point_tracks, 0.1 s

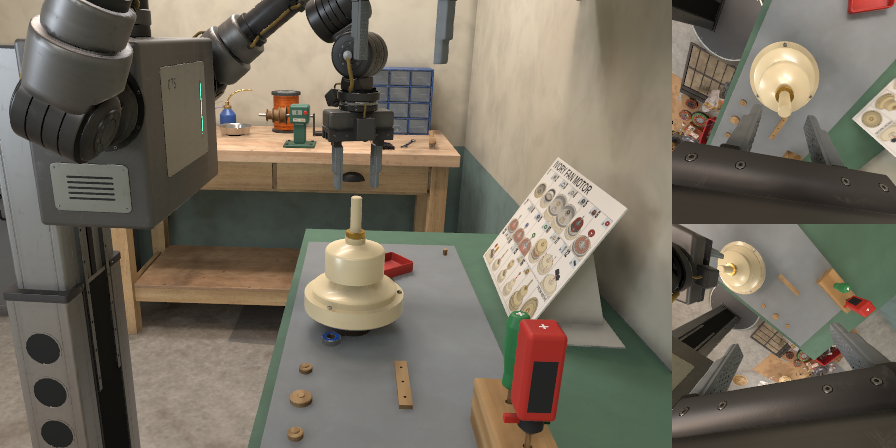R 82 -222 747, -2 95 32, 80 21 -57, 110. L 35 -73 986, -2 95 32, 96 -7 26, 53. Base. Camera 539, 2 -95 -32
0: (403.3, -50.4, 0.708)
1: (357.0, 49.6, 0.783)
2: (443.4, 53.3, 0.710)
10: (357.4, 109.4, 0.948)
11: (375.5, 179.2, 0.995)
12: (334.6, 181.3, 0.977)
base: (0.000, 0.000, 0.000)

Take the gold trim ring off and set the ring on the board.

0: (403.0, -50.6, 0.708)
1: (356.7, 49.5, 0.783)
2: (443.1, 53.2, 0.709)
10: (357.3, 115.4, 0.950)
11: (375.4, 184.8, 0.997)
12: (334.5, 187.0, 0.978)
